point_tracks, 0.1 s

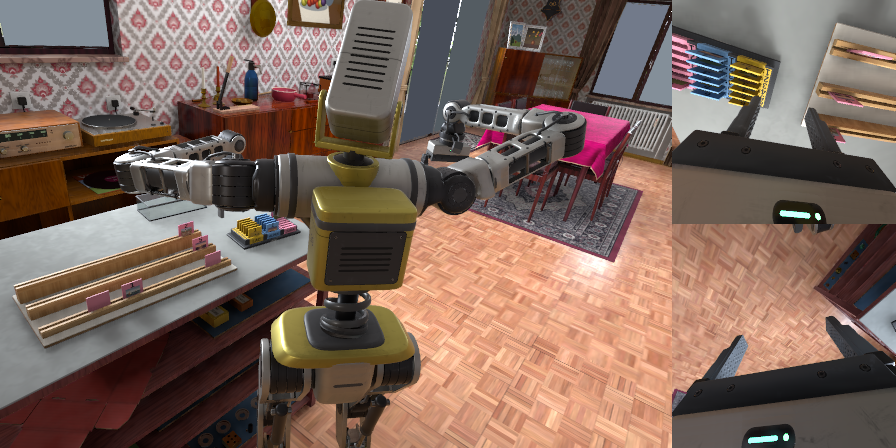R 307 -119 1242, -11 89 44, -98 -1 -21, 110. L -312 -41 1269, -11 89 45, -70 26 -67, 62. Base. Camera 684, 10 -89 -44
0: (449.0, 142.5, 1.188)
1: (460.1, 183.0, 1.256)
2: (419.0, 181.7, 1.228)
10: (230.7, 171.7, 1.215)
11: (218.7, 212.7, 1.241)
12: (242.4, 206.3, 1.296)
base: (0.000, 0.000, 0.000)

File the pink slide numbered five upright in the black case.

0: (448.9, 142.5, 1.188)
1: (460.0, 183.0, 1.256)
2: (419.0, 181.7, 1.228)
10: (215.3, 176.7, 1.174)
11: (203.7, 219.2, 1.200)
12: (228.5, 212.0, 1.256)
